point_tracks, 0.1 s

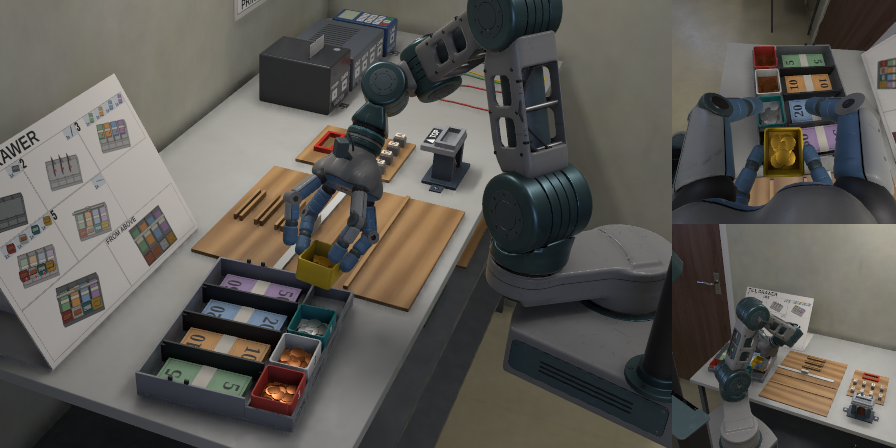R -24 36 1412, -38 92 -12, -49 -9 87, 81, tips 0 -50 157, 50 0 157, 0 50 158, -52 0 158. Camera 909, 4 -85 -53
0: (349.4, 173.3, 1.427)
1: (335.5, 250.9, 1.369)
2: (303.0, 243.4, 1.456)
3: (0.000, -0.050, 0.157)
4: (0.050, 0.000, 0.157)
5: (0.000, 0.050, 0.158)
6: (-0.052, 0.000, 0.158)

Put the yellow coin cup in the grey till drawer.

0: (349.8, 182.7, 1.425)
1: (342.1, 261.3, 1.373)
2: (308.4, 255.6, 1.442)
5: (0.000, 0.038, 0.155)
6: (-0.038, 0.000, 0.156)
